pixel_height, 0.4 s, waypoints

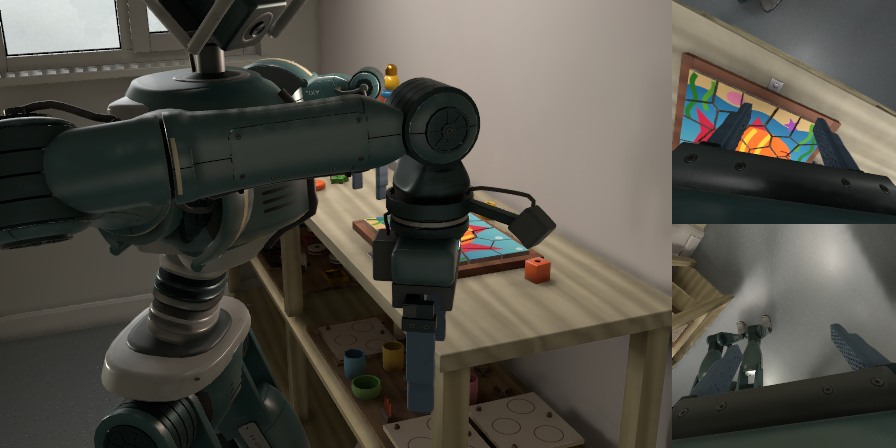R 69 337 598, 0 100 0, -21 0 -98, 110. L 53 456 1505, 0 100 1, -51 0 86, 77. Base. Camera 597, -1 33 94, 100 3 0

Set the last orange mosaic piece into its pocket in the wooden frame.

R427358260 L353189140500500501500 B500500500
